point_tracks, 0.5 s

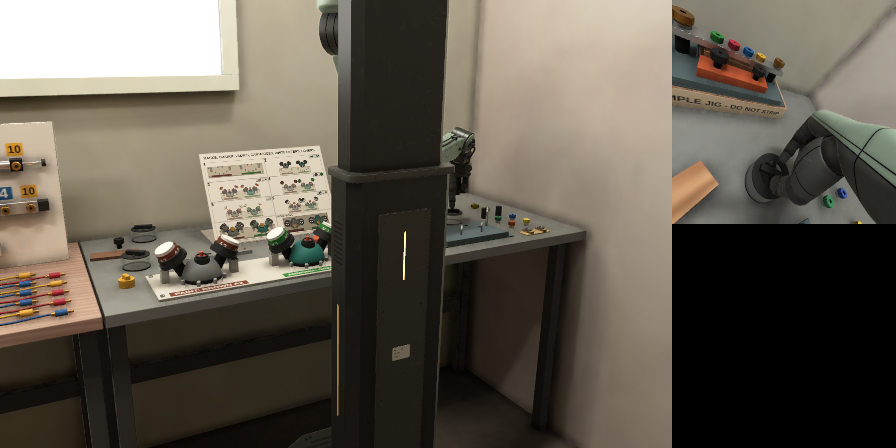R 401 -76 2106, -1 96 27, 23 -26 94, 12, tips 19 34 149, 20 78 150, 8 52 89, -14 49 80. Base. Camera 568, 0 -96 -27
0: (453.4, 166.4, 2.073)
1: (451.2, 201.9, 2.091)
2: (451.6, 199.8, 2.121)
3: (0.019, 0.034, 0.149)
4: (0.020, 0.078, 0.150)
5: (0.008, 0.052, 0.089)
6: (-0.014, 0.049, 0.080)
base: (0.000, 0.000, 0.000)

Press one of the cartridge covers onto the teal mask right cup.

0: (453.0, 172.3, 2.078)
1: (451.0, 207.3, 2.100)
2: (451.3, 205.6, 2.123)
3: (0.019, 0.041, 0.149)
4: (0.021, 0.073, 0.150)
base: (0.000, 0.000, -0.001)
